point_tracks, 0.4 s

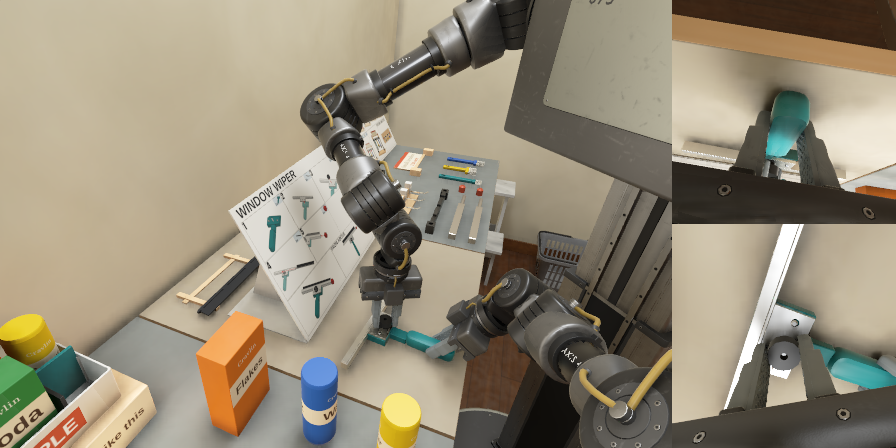R 99 193 780, -2 86 50, 100 -3 9, 27. L 193 234 745, -51 56 65, -48 44 -76, 25. Base. Camera 594, 2 -86 -51
0: (389.9, 271.1, 0.720)
1: (372.7, 319.4, 0.778)
2: (395.6, 318.2, 0.783)
10: (482.7, 319.7, 0.667)
11: (431.9, 352.9, 0.728)
12: (438.5, 337.0, 0.762)
base: (0.000, 0.000, 0.000)

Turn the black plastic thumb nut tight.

0: (389.8, 271.2, 0.720)
1: (380.3, 316.2, 0.787)
2: (387.9, 321.6, 0.774)
10: (483.0, 319.7, 0.667)
11: (433.9, 348.7, 0.737)
12: (437.0, 341.1, 0.753)
